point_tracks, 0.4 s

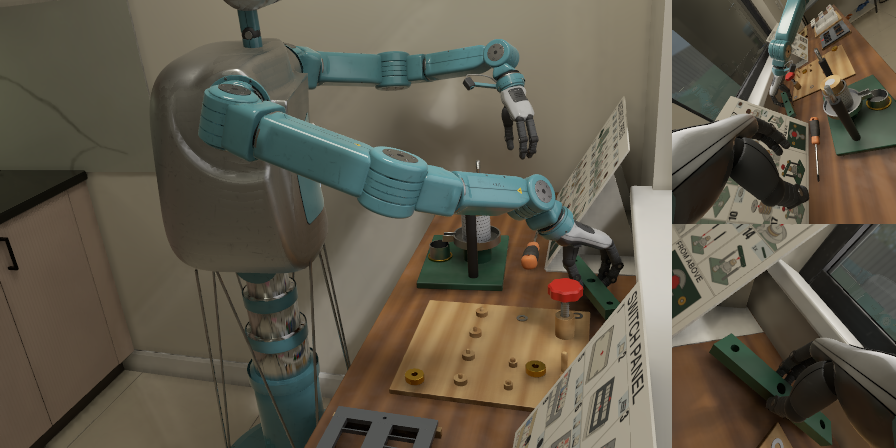R 472 106 1225, 19 90 38, 98 -18 -6, 26, tips 15 27 124, 24 68 125, 6 68 125. L 418 -173 1515, 12 91 38, -23 -35 91, 58, tips 15 -10 125, 24 -83 125, 7 -83 126. Base. Camera 680, -12 -91 -39
0: (586.5, 221.4, 1.179)
1: (577.1, 282.1, 1.226)
2: (601.7, 277.7, 1.224)
3: (0.015, 0.027, 0.124)
4: (0.024, 0.068, 0.125)
5: (0.006, 0.068, 0.125)
10: (516.4, 95.9, 1.469)
11: (509.2, 143.5, 1.550)
12: (525.5, 151.9, 1.480)
13: (0.015, -0.010, 0.125)
14: (0.024, -0.083, 0.125)
15: (0.007, -0.083, 0.126)
base: (0.000, 0.000, 0.000)

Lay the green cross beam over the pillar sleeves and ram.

0: (571.8, 174.3, 1.161)
1: (567.1, 236.9, 1.208)
2: (584.1, 234.2, 1.205)
3: (0.019, 0.064, 0.108)
4: (0.021, 0.048, 0.119)
5: (0.005, 0.050, 0.117)
10: (515.8, 95.6, 1.469)
11: (508.7, 143.2, 1.550)
12: (525.1, 151.6, 1.479)
14: (0.024, -0.082, 0.125)
